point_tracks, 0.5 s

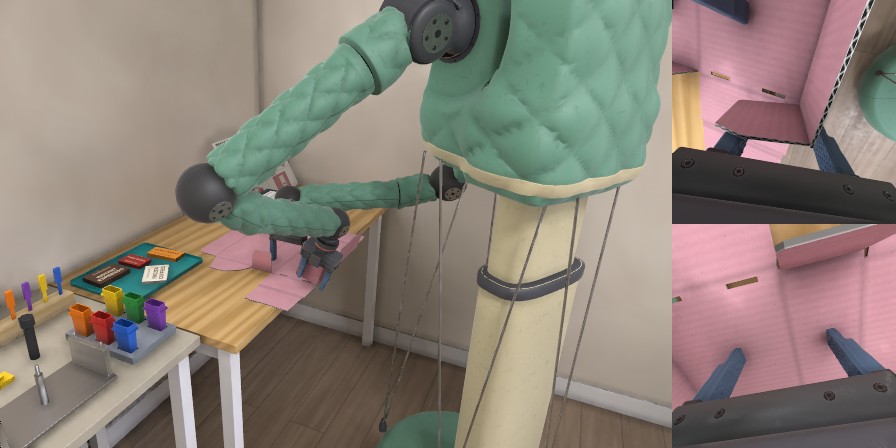R -152 116 1703, -3 92 39, -91 -19 37, 100. L -72 164 1562, -32 80 50, 85 48 -23, 66. Base. Camera 798, 3 -92 -39
0: (287.8, 225.0, 1.656)
1: (304.3, 263.2, 1.681)
2: (271.8, 255.1, 1.725)
10: (323.3, 246.9, 1.503)
11: (322.8, 285.9, 1.552)
12: (298.6, 271.2, 1.572)
base: (0.000, 0.000, 0.000)

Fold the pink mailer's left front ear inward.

0: (288.1, 226.7, 1.658)
1: (304.8, 264.8, 1.682)
2: (272.3, 256.8, 1.727)
10: (335.7, 236.8, 1.526)
11: (331.8, 273.9, 1.578)
12: (313.6, 263.0, 1.592)
